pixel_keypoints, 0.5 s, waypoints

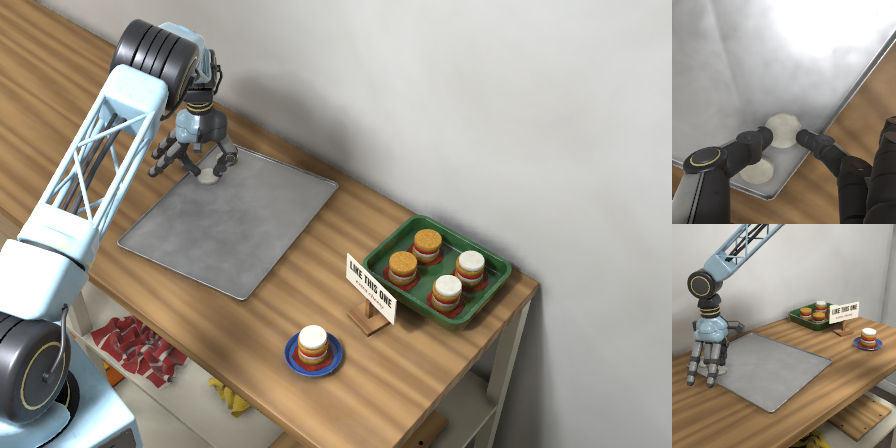R -301 -130 1976, -2 71 71, -100 -4 1, 27, tips 0 -26 175, 30 120 161, 0 25 178, -30 122 159. Base. Camera 2195, 1 -71 -70

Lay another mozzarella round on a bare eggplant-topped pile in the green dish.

R372336480384399481370398481t500502499i500493505m500494498r500485511 B500500500
